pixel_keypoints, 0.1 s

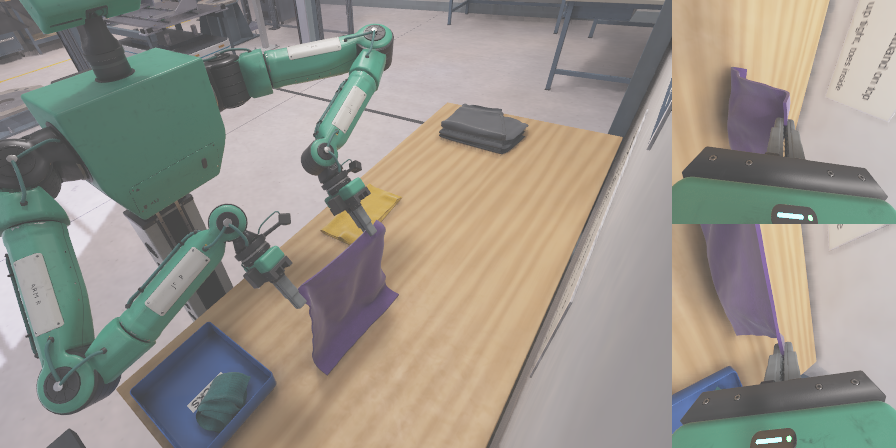R -77 156 741, 63 76 17, 50 -22 -84, 3. L 79 16 872, 57 82 10, 49 -24 -84, 4. Base. Camera 1646, -10 -74 -67

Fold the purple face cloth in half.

R419552528455617528459617535 L500452523530512523523515529 B500500500
